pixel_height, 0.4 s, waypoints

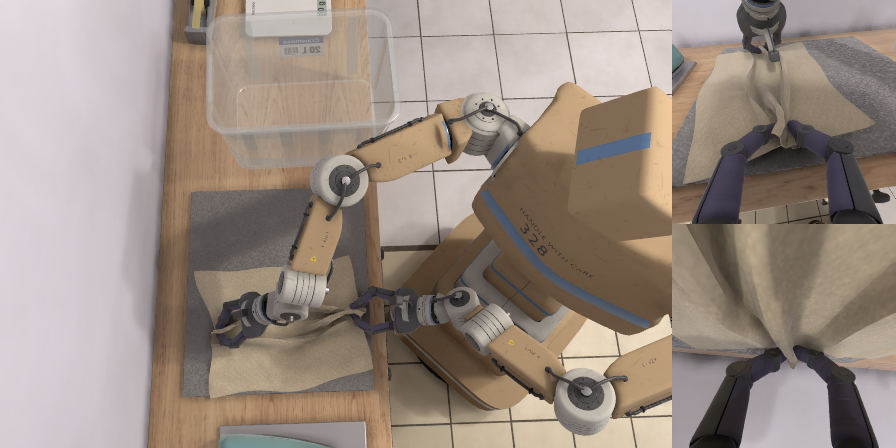R -241 1307 211, -69 72 -10, 17 3 -99, 0, tips 0 0 144, 0 16 145. L 47 1288 240, -88 47 7, 8 1 100, 0, tips 0 11 145, 0 -6 143. Camera 1328, 0 95 32, 100 0 0

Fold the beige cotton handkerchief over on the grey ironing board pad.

R217325039501500500500t500524483i500461476 L355314057500499499500t500488494i500514493
